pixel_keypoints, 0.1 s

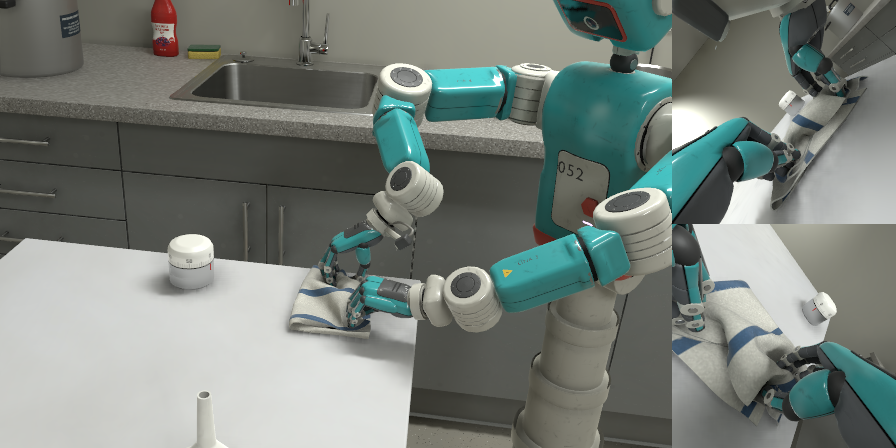R 12 82 1033, -10 94 33, -99 -10 -1, 19, tips 10 18 81, 14 47 82, 3 48 82, -9 43 81, -18 43 72. L 27 117 958, -55 60 58, 75 66 3, 0, tips 8 -33 81, 14 -30 82, 1 -31 83, -9 -29 81, -17 -30 72. Camera 1452, 4 -90 -43

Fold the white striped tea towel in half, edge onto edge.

R517468502524591502493587502t499497500i500500500m500501500r500499500l500501500 L577557498526643499515628499t504488495i500508497m502506497r500500500l500500500
